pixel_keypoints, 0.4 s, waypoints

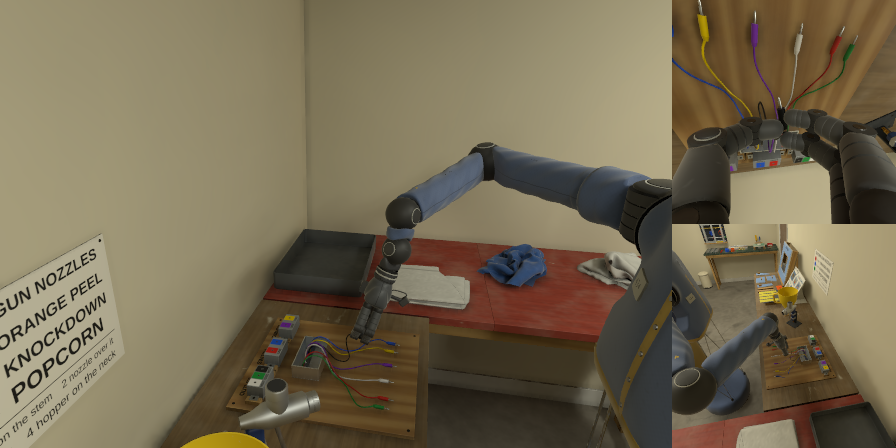R 62 308 1240, -37 91 18, -11 15 -98, 0, tips 0 -13 159, 15 9 161, -15 6 160. Base. Camera 842, 1 -93 -36

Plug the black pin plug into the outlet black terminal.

R506608486483666465485670465t500505497i500495498m500497498 B500500500
